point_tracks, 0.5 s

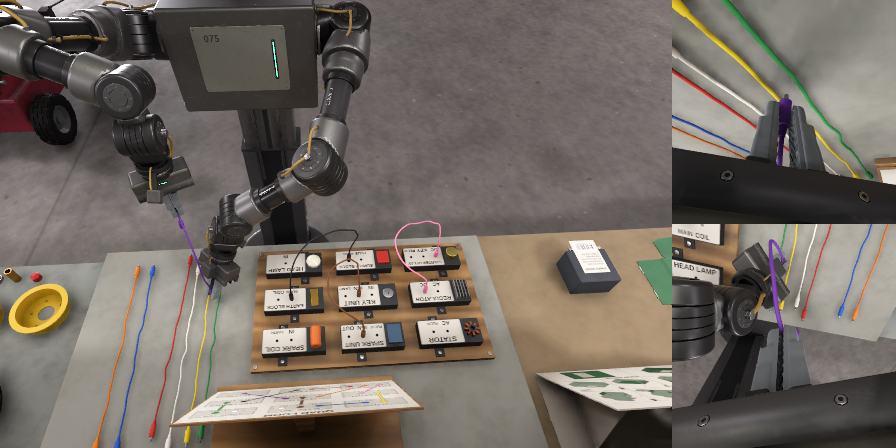R -352 -31 891, 0 62 79, -88 37 -29, 2. L -338 188 1109, -32 82 47, 75 52 -41, 11. Base. Camera 1032, 0 -62 -79
0: (156.5, 169.7, 0.796)
1: (180.3, 207.1, 0.894)
2: (170.2, 210.8, 0.888)
10: (220.0, 257.2, 1.053)
11: (215.2, 294.9, 1.103)
12: (208.1, 288.2, 1.115)
base: (0.000, 0.000, 0.000)

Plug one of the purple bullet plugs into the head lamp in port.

0: (157.8, 170.1, 0.797)
1: (181.5, 207.3, 0.895)
2: (172.2, 210.5, 0.889)
10: (235.7, 222.0, 0.982)
11: (228.4, 262.8, 1.033)
12: (223.4, 258.4, 1.042)
